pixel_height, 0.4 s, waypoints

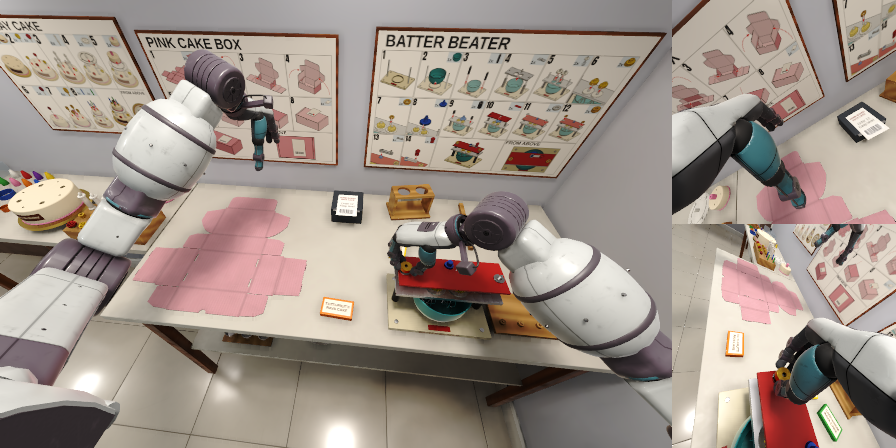R 180 551 375, 1 100 0, -77 1 64, 20, tips 21 36 153, 34 76 155, 9 77 154. L -199 400 665, 0 100 0, -12 0 -99, 119, tips 21 13 152, 30 -130 154, 6 -130 154. Base. Camera 748, 0 73 68, 100 0 0

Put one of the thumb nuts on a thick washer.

R406264196501585500486t502518494i498491497m500492497 L266149348500500500500 B500500500
